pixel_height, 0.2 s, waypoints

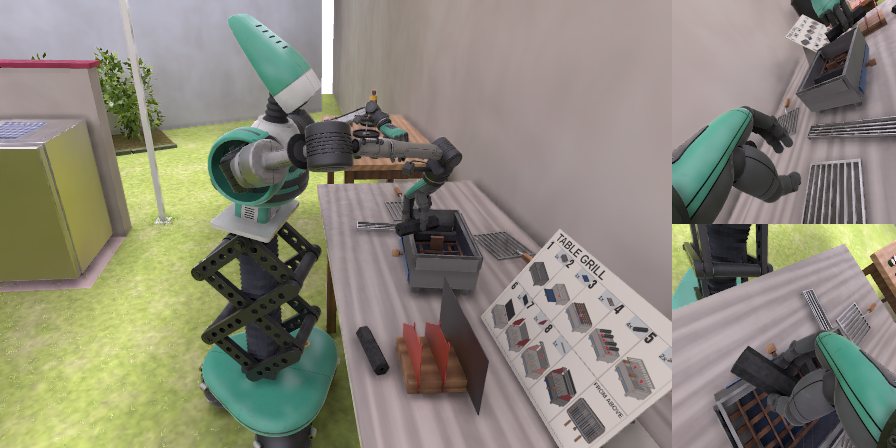R 235 524 1036, 11 97 -23, -45 26 86, 27, tips 16 26 124, 24 68 125, 6 68 125, -10 42 56, -22 42 51. L 239 499 1530, 22 94 -27, -52 35 78, 32, tips 15 -23 124, 24 -70 125, 6 -70 126, -10 -41 66, -22 -39 60. Base. Camera 709, 1 45 89, 100 -2 0

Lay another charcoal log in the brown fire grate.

R437229176499542500485t504538483i497481494m499482492r500499501l500500500 L396158209500500500501t500500500i499500500r500500500l500500500 B500500500
